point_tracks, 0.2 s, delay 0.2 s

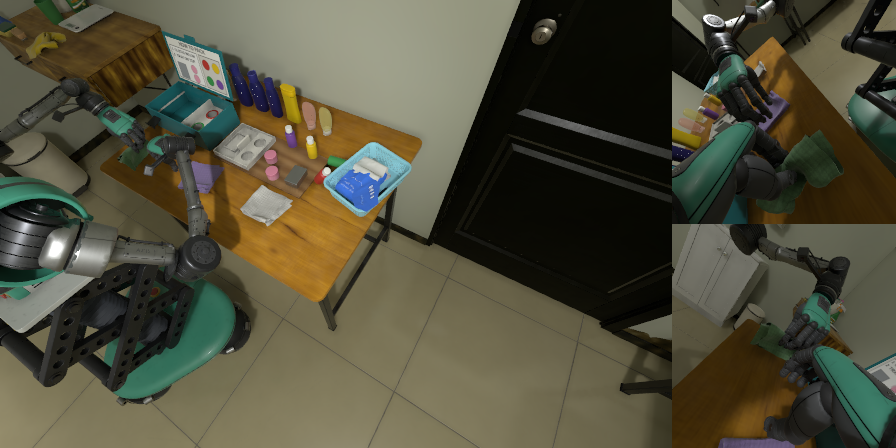R -565 -205 1031, -21 32 92, -80 -60 2, 55, tips 15 11 124, 21 82 125, 4 82 125, -12 82 122, -27 85 109. L -697 -266 1073, 7 51 86, -88 -38 30, 1, tips 17 -39 125, 21 -56 127, 4 -54 126, -13 -48 122, -28 -49 109. Base. Camera 1528, -7 -51 -86
0: (153.7, 141.1, 0.920)
1: (174.4, 168.2, 1.030)
2: (156.5, 154.8, 1.032)
3: (0.015, 0.011, 0.124)
4: (0.021, 0.082, 0.125)
5: (0.004, 0.082, 0.125)
6: (-0.012, 0.082, 0.122)
7: (-0.027, 0.085, 0.109)
10: (110.3, 118.7, 0.970)
11: (132.1, 145.4, 1.076)
12: (136.1, 147.3, 1.070)
13: (0.017, -0.039, 0.125)
14: (0.021, -0.056, 0.127)
15: (0.004, -0.054, 0.126)
16: (-0.013, -0.048, 0.122)
17: (-0.028, -0.049, 0.109)
base: (0.000, 0.000, 0.000)

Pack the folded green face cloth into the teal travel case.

0: (153.8, 141.0, 0.920)
1: (174.5, 168.2, 1.030)
2: (156.6, 154.7, 1.032)
4: (0.021, 0.081, 0.125)
7: (-0.027, 0.084, 0.109)
10: (110.3, 119.4, 0.975)
11: (131.0, 145.7, 1.082)
12: (135.1, 147.5, 1.076)
13: (0.019, -0.074, 0.106)
14: (0.020, -0.033, 0.117)
15: (0.005, -0.043, 0.120)
16: (-0.012, -0.048, 0.121)
